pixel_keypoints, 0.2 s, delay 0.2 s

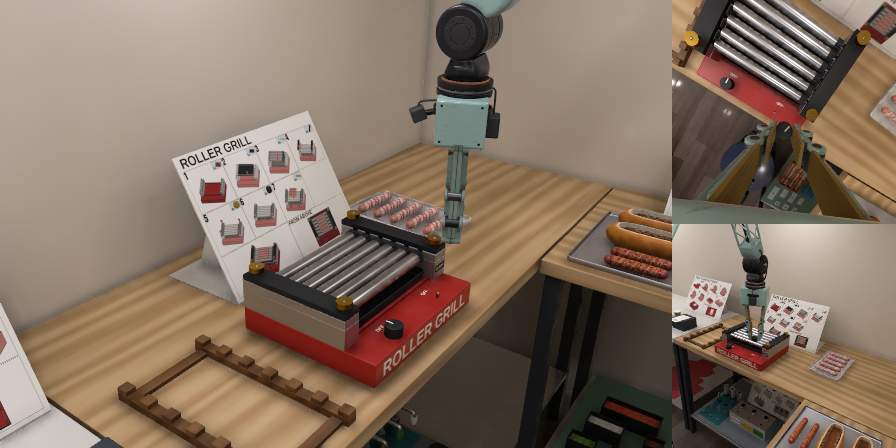R 207 2 1196, 0 90 44, 21 -43 88, 30. Base. Camera 688, 1 -91 -42

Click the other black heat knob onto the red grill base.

R609457505604555514603546493 B500500500
